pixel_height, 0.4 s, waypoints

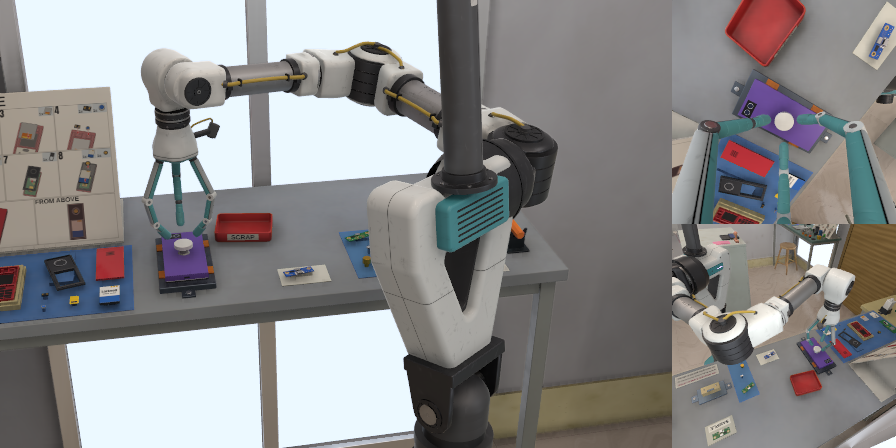R -277 822 1552, 0 100 0, 20 0 -98, 45, tips 0 -29 200, 25 14 200, -25 14 200. Base. Camera 901, 0 46 89, 100 0 0

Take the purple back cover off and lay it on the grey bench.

R183245041500500500501i500500500m500500500 B500500500
